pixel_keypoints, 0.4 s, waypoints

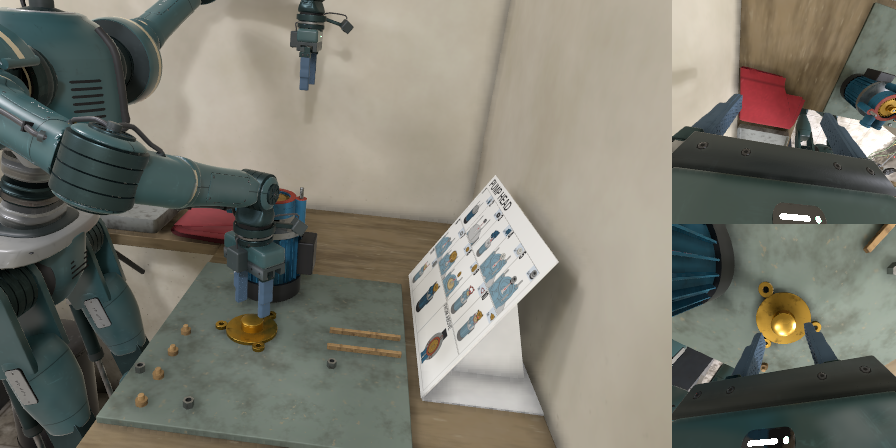R -148 138 908, -9 92 37, 71 32 -63, 55. L -69 -343 1244, -8 92 38, -8 37 -93, 110. Base. Camera 553, 8 -92 -38

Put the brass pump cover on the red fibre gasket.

R419551517404628515429654516 B500500500
